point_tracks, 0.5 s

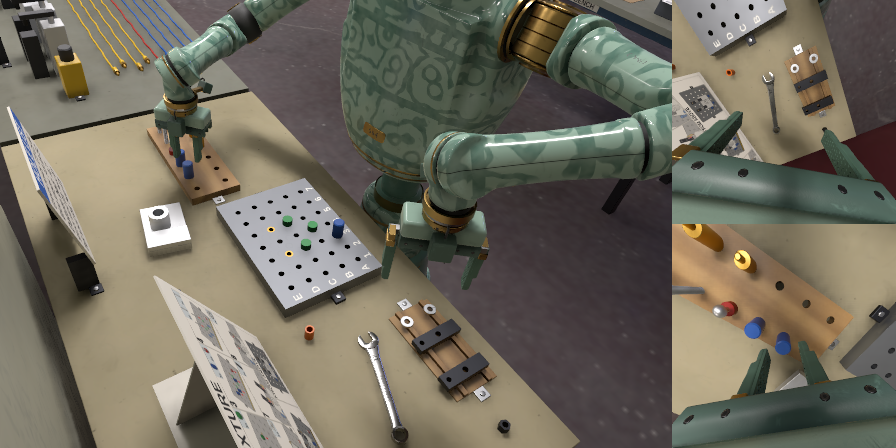R -342 -161 1179, -11 71 69, 97 22 -8, 40. L 136 76 771, -9 71 70, 99 13 -1, 110. Base. Camera 1681, 10 -71 -69
0: (181.2, 107.6, 1.096)
1: (174.2, 150.2, 1.182)
2: (198.9, 155.6, 1.177)
10: (444.0, 215.9, 0.687)
11: (468.1, 279.4, 0.770)
12: (382.3, 267.8, 0.772)
base: (0.000, 0.000, 0.000)

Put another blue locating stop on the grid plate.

0: (181.2, 111.1, 1.101)
1: (173.9, 153.2, 1.187)
2: (198.5, 158.8, 1.182)
10: (444.2, 215.9, 0.687)
11: (468.3, 279.4, 0.770)
12: (382.5, 267.8, 0.772)
